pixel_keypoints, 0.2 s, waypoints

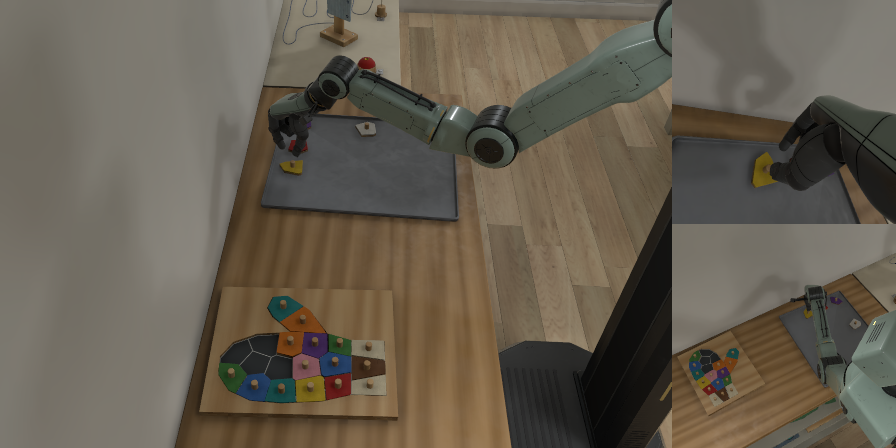R -111 -184 1588, -3 71 71, -80 -44 41, 11, tips 20 35 149, 21 77 150, 8 53 89, -13 49 80. Base. Camera 1046, 1 -72 -70

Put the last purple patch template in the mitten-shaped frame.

R455298527460363527452357525t500500500i500500500m500500499r500500500 B500500500
